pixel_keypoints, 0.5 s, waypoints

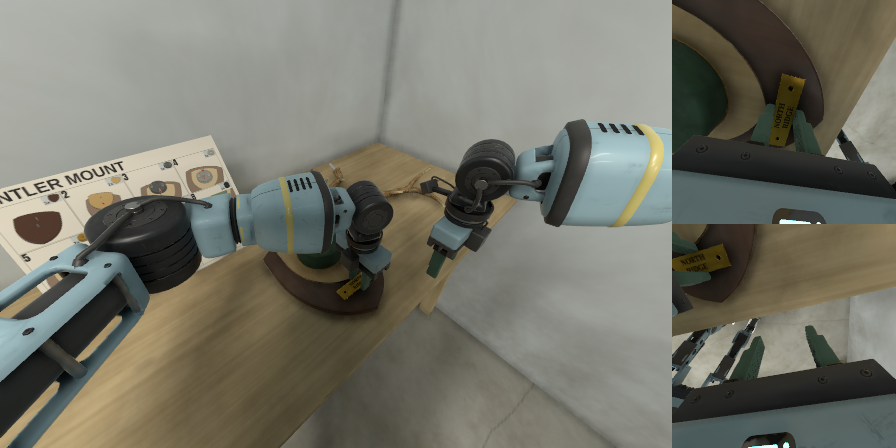R 215 76 486, 0 74 67, 75 -45 49, 58. L 53 125 550, 0 74 67, 66 51 -56, 27. Base. Head 0 42. Camera 1366, 0 -74 -67

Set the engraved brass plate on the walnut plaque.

R624488500 L527535514528595517517580506 B500500500
